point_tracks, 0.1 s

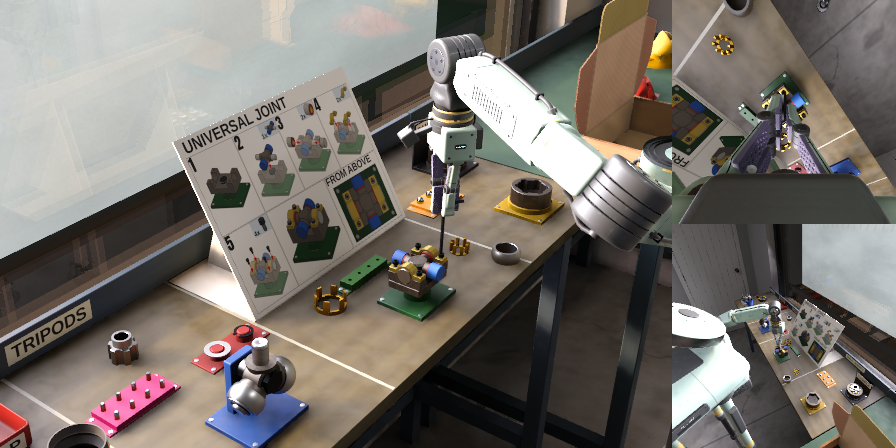R 180 -32 1498, 0 87 49, 22 47 -85, 4. Base. Camera 876, 0 -87 -49
0: (450.5, 135.2, 1.440)
1: (443.4, 200.0, 1.508)
2: (448.1, 206.7, 1.488)
base: (0.000, 0.000, 0.000)

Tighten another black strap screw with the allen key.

0: (450.4, 134.9, 1.441)
1: (441.1, 200.5, 1.506)
2: (450.1, 205.0, 1.493)
